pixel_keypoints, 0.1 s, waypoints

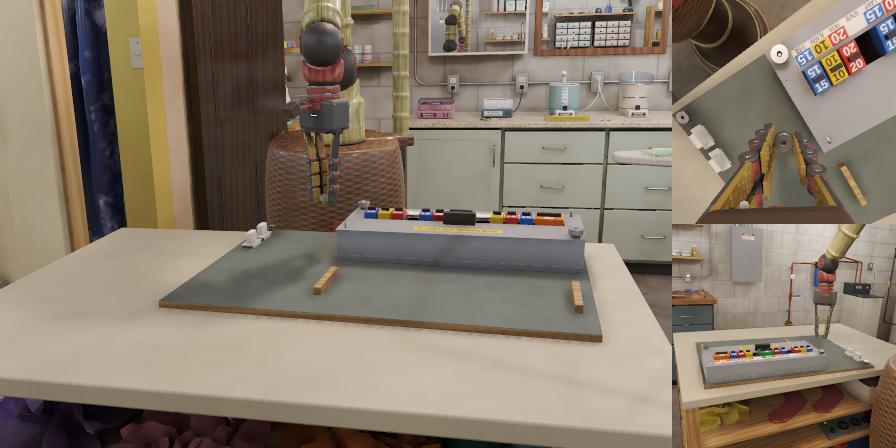R -19 -63 1369, 2 97 26, 72 16 -67, 22. Camera 410, -3 -97 -25

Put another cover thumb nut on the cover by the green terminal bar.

R506362460498458453517459467
